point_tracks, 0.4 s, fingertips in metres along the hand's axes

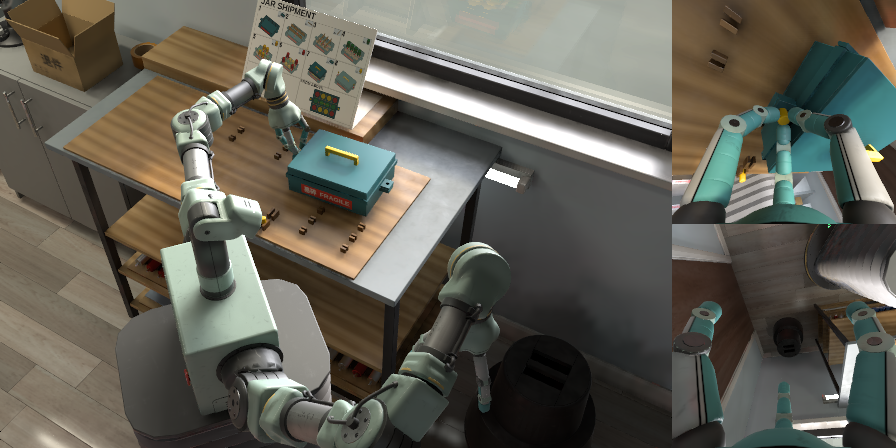R 213 236 1249, 2 70 72, -32 -68 66, 142, tips 0 -82 147, 71 41 147, -71 41 147. L -112 -218 2127, 30 76 58, 82 -51 25, 13, tips 0 14 146, 12 -7 147, -12 -8 147. Base. Camera 2340, -2 -70 -72
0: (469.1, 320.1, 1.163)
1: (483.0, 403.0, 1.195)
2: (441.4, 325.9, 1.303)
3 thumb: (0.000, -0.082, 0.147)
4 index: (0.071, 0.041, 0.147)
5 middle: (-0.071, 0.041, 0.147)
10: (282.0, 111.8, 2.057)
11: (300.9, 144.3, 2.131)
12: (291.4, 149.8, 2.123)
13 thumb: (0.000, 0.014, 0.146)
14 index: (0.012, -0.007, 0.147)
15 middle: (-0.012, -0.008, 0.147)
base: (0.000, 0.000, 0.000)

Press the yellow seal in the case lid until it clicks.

0: (469.2, 320.1, 1.163)
1: (483.2, 403.0, 1.195)
2: (441.5, 326.0, 1.303)
10: (281.2, 109.5, 2.053)
11: (301.6, 141.3, 2.128)
12: (289.1, 148.6, 2.117)
13 thumb: (0.000, 0.020, 0.146)
14 index: (0.017, -0.009, 0.147)
15 middle: (-0.017, -0.011, 0.147)
